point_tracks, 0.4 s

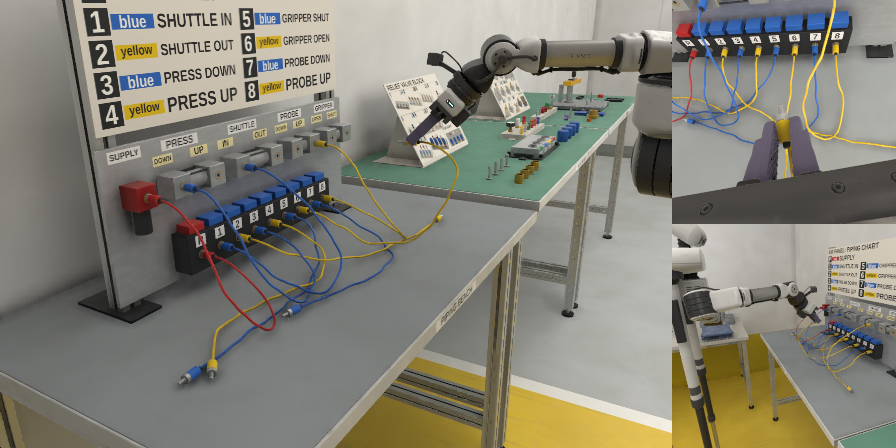R 158 -175 1170, -66 62 43, 28 -32 90, 14. Base. Camera 488, -3 -94 -33
0: (457.3, 93.8, 1.118)
1: (411.7, 137.9, 1.154)
2: (414.4, 134.8, 1.185)
base: (0.000, 0.000, 0.000)

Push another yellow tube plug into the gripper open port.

0: (443.4, 91.5, 1.192)
1: (402.4, 130.9, 1.248)
2: (405.8, 129.3, 1.265)
